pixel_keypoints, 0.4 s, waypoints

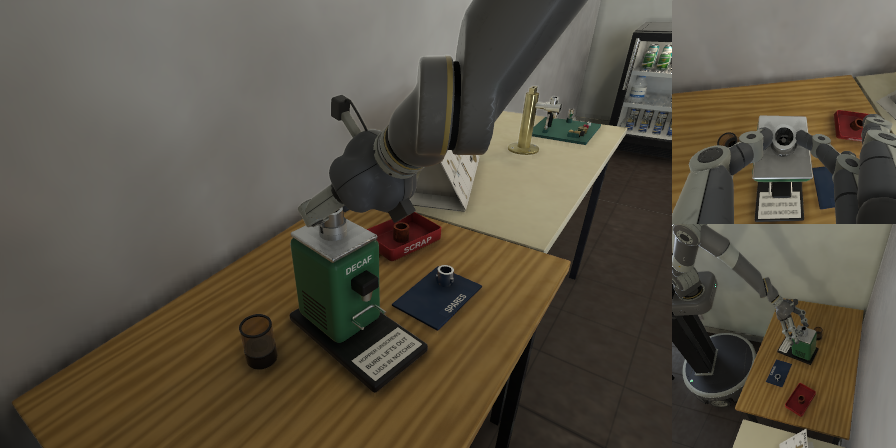R -3 -22 644, -40 31 86, 78 -37 50, 28, tips 0 -26 175, 30 108 170, 0 25 177, -30 94 176. Camera 544, -6 -86 -51

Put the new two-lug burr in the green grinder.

R536437510489491513507478502t500527488i500501499m500459479r500500500
